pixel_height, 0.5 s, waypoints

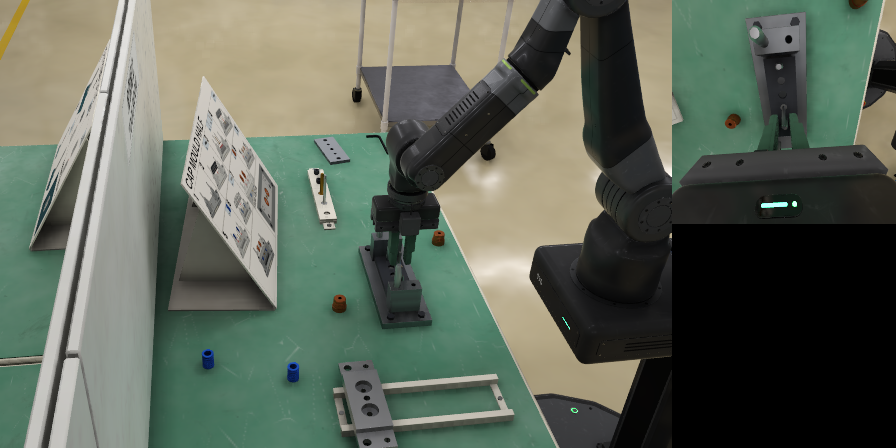R 151 829 1120, 0 100 0, 99 0 16, 15. Base. Camera 917, 2 56 83, 100 -4 0

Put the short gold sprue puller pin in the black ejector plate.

R394228128500500500510 B500500500
